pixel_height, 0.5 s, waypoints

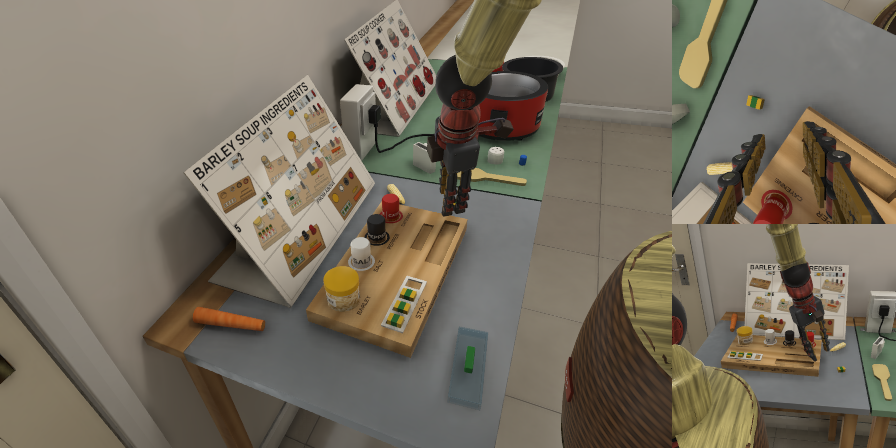R 180 535 736, 4 96 28, 13 27 -95, 44. Camera 618, -6 62 78, 100 9 0

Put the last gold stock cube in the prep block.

R459179073467532509500
